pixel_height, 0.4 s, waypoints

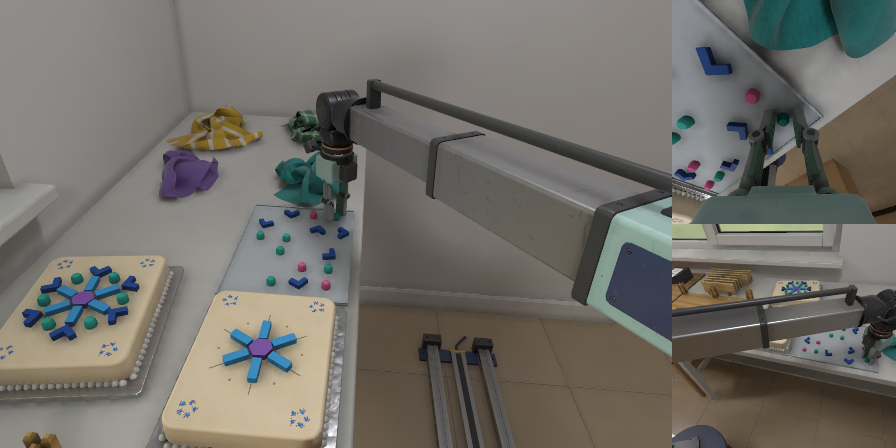R 15 513 853, 0 100 0, 76 0 65, 24. Base. Camera 538, 2 54 84, 100 -3 0

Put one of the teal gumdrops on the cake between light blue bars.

R334211022500500500491 B500500500
